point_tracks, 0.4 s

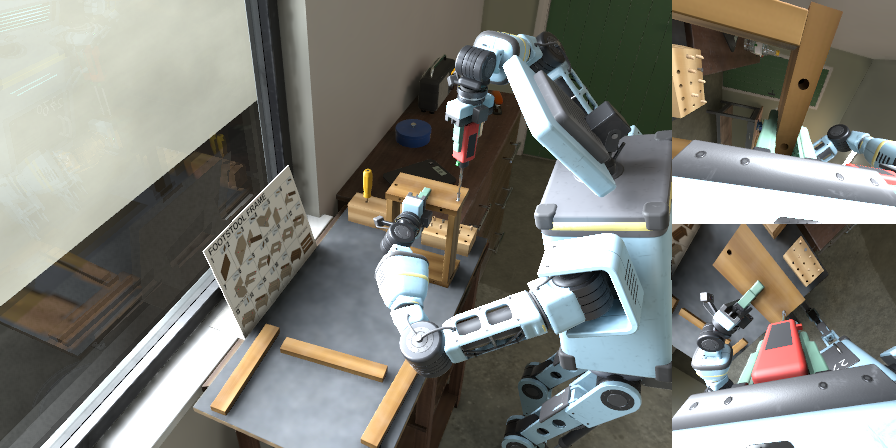R 320 -199 1477, 2 78 62, 82 -37 43, 42. L 245 -76 1620, 45 -57 69, -4 -78 -62, 18. Base. Camera 2078, -4 -78 -62
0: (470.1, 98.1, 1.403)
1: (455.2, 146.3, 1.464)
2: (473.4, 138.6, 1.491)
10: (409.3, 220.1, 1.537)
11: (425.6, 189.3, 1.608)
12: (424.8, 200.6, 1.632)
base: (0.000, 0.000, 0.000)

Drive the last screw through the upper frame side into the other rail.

0: (467.9, 105.0, 1.415)
1: (455.2, 152.0, 1.478)
2: (470.6, 145.4, 1.500)
10: (409.3, 220.1, 1.537)
11: (425.4, 192.0, 1.614)
12: (425.0, 197.9, 1.626)
